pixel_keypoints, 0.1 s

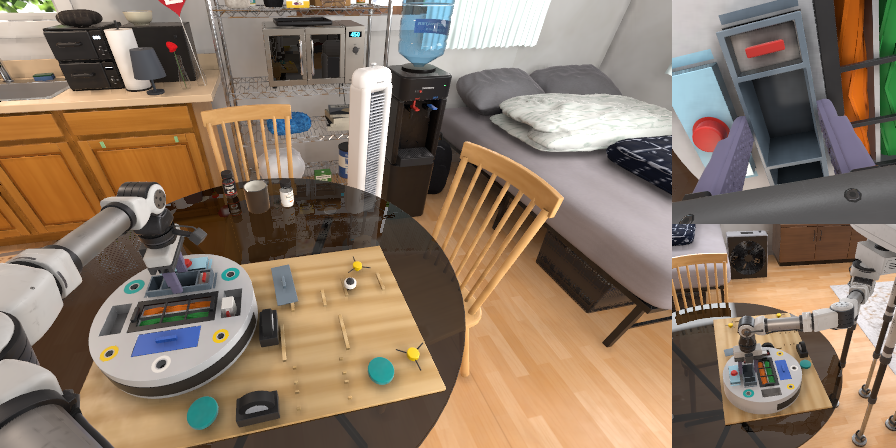R -369 128 736, 1 79 61, 19 60 -78, 51. Base. Camera 656, 0 -79 -61

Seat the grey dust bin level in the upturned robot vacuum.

R327526507348570501343598512 B500500500
